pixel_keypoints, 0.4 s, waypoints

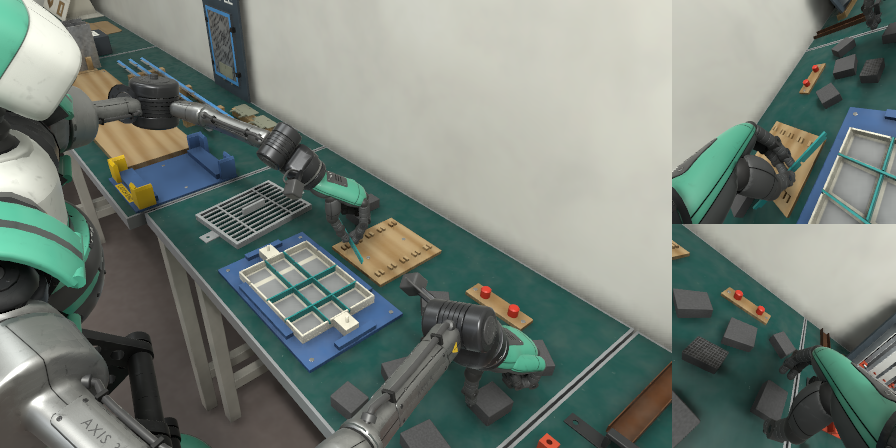R 221 225 744, 3 81 59, 85 -33 41, 63, tips 15 8 124, 24 86 125, 6 85 125, -10 40 67, -22 39 59. L 27 22 993, 9 81 59, -99 12 -2, 0, tips 15 -39 124, 23 -55 125, 7 -51 126, -10 -41 58, -22 -41 53. Base. Camera 670, -2 -82 -58

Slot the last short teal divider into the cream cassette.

R668648500634756501674718498t500500500i500500500m500500500r500500500l500500500 L470441494471522496483527484t500493497i499503499m499505498r500500500l500500500 B500500500
